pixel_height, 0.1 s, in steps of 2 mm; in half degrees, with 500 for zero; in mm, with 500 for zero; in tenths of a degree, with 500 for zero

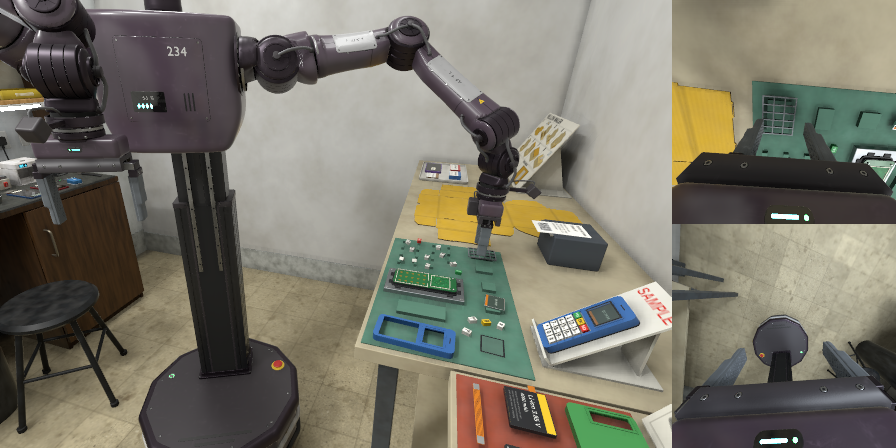R -370 218 525, 0 100 0, -99 0 -16, 110. L 360 385 776, -1 100 0, -28 -1 -96, 57. Base. Camera 1276, 1 40 92, 100 -2 0

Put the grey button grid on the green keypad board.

R099213529500500500500 L482244443500500500500 B500500500
